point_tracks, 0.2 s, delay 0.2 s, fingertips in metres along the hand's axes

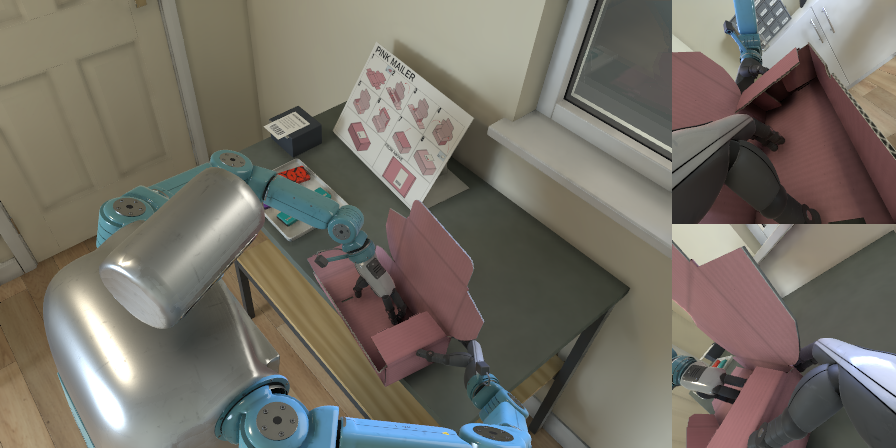R 210 251 1270, -82 -25 51, 57 -36 74, 88, tips 17 -5 124, 21 97 125, 4 98 125. L 96 191 1391, 3 68 73, -75 -47 47, 95, tips 17 7 123, 22 -103 125, 4 -103 125. Base. Camera 1173, 0 -67 -74
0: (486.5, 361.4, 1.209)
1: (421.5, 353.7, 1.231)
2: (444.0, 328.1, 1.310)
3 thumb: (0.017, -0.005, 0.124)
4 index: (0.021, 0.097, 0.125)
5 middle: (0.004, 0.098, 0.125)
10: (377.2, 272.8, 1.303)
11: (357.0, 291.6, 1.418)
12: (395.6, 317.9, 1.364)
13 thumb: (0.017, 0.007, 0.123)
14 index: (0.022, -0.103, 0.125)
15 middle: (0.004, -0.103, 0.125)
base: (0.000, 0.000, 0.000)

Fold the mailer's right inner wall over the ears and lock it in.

0: (485.0, 359.9, 1.215)
1: (421.8, 351.6, 1.241)
2: (440.7, 328.2, 1.309)
3 thumb: (0.017, -0.001, 0.125)
4 index: (0.021, 0.097, 0.126)
5 middle: (0.004, 0.097, 0.126)
10: (377.4, 274.7, 1.308)
11: (356.7, 293.1, 1.422)
12: (395.0, 319.5, 1.370)
13 thumb: (0.019, 0.006, 0.123)
14 index: (0.022, -0.103, 0.126)
15 middle: (0.003, -0.105, 0.125)
